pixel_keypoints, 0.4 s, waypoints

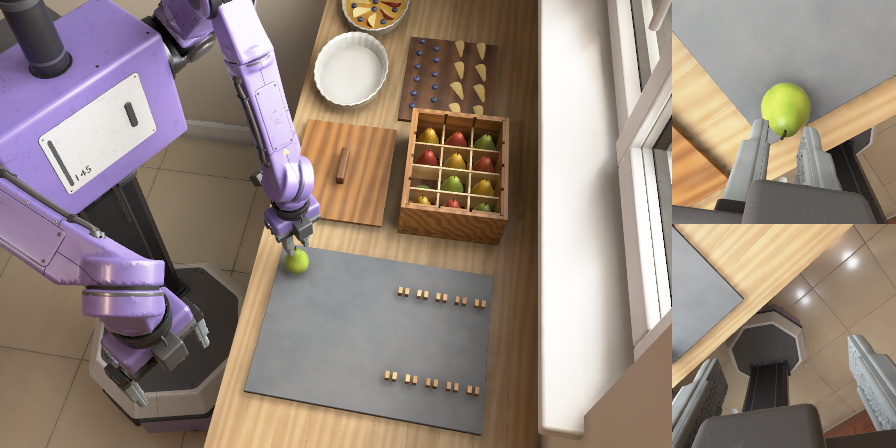R -215 181 852, 1 56 83, -66 63 -42, 94. L -79 38 1305, 1 55 83, -82 48 -31, 24. Base. Camera 1205, -1 -56 -83

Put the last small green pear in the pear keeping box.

R311647500 L455480507449540507468524507 B500500500
